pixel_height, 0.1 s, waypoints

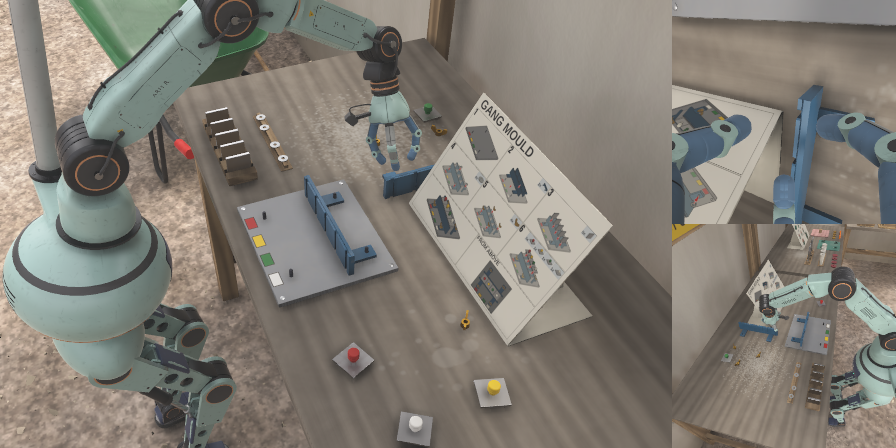R 131 971 1188, 18 92 -36, 12 34 93, 56, tips 0 -36 147, 31 18 147, -31 18 147. Base. Camera 1076, 0 70 71, 100 0 0

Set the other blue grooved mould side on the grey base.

R405152106492484501499t500500500i500500500m500500500
